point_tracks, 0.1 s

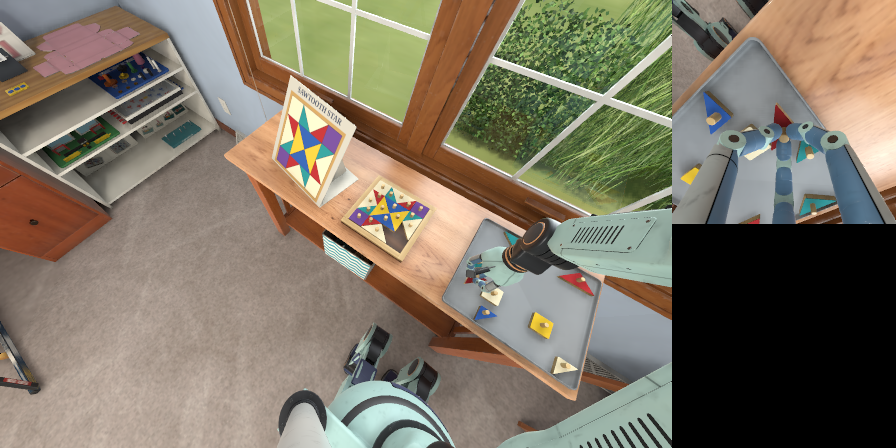R 401 147 635, 0 44 90, 27 -86 43, 7, tips 0 -11 146, 10 6 146, -10 6 146. Base. Camera 689, 0 -44 -90
0: (505.2, 262.9, 0.527)
1: (476.4, 279.6, 0.629)
2: (476.4, 270.4, 0.641)
3: (0.000, -0.011, 0.146)
4: (0.010, 0.006, 0.146)
5: (-0.010, 0.006, 0.146)
base: (0.000, 0.000, 0.000)

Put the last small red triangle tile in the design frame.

0: (507.5, 256.7, 0.509)
1: (477.8, 273.7, 0.613)
2: (477.2, 266.7, 0.621)
3: (0.000, -0.005, 0.144)
4: (0.002, 0.001, 0.142)
5: (-0.002, 0.001, 0.141)
